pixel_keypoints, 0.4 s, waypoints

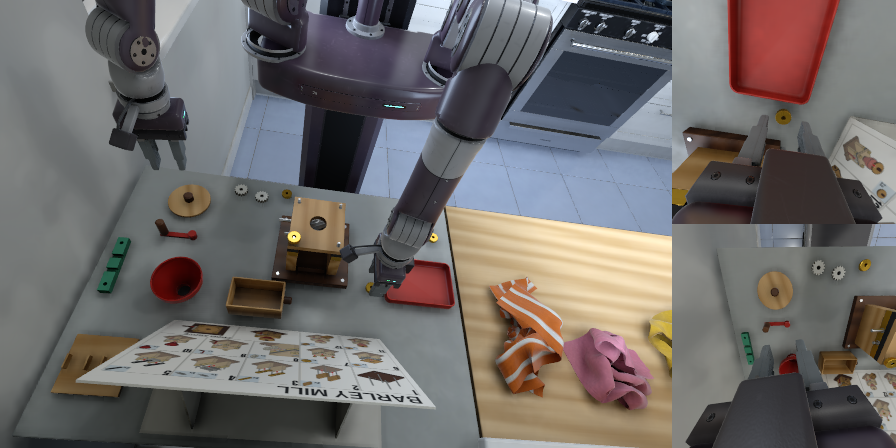R -307 -117 622, -15 54 83, 98 -2 19, 34. L 88 124 739, -15 55 82, -5 83 -56, 44. Base. Camera 716, 15 -55 -83

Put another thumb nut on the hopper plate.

R313323500 L549558550 B500500500
